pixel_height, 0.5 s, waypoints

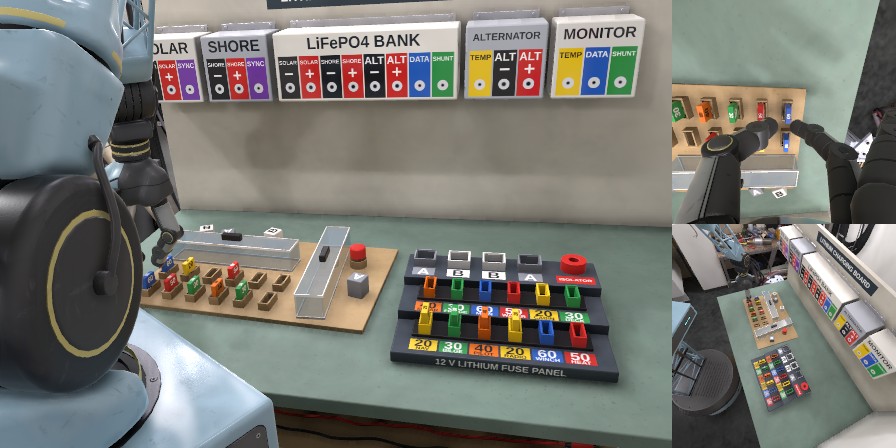R -358 440 901, -6 100 1, -95 -6 29, 15, tips 0 -20 176, 30 125 157, 0 18 178, -30 125 157. Camera 527, -3 41 91, 100 6 0

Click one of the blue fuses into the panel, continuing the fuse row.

R143259072500500500499t500501500i500500500m500499500r500500500
